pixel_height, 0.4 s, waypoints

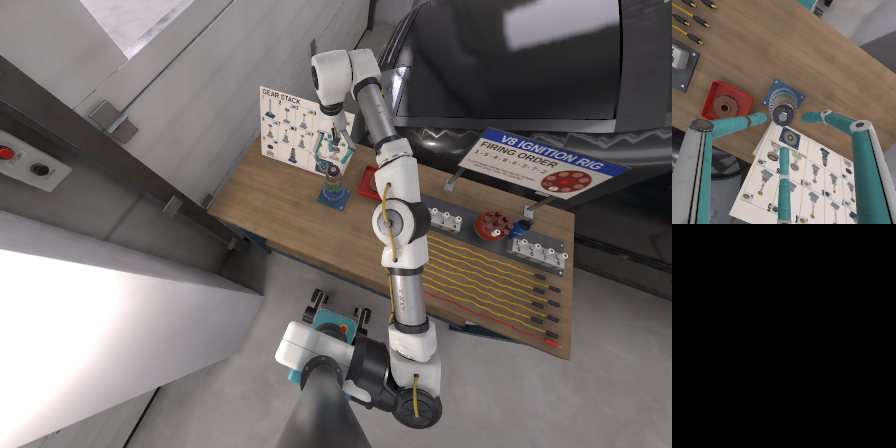R -13 636 488, 0 100 0, -93 0 36, 59, tips 0 -36 199, 32 18 199, -31 19 199. Camera 925, 0 93 36, 100 0 0

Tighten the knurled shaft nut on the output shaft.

done
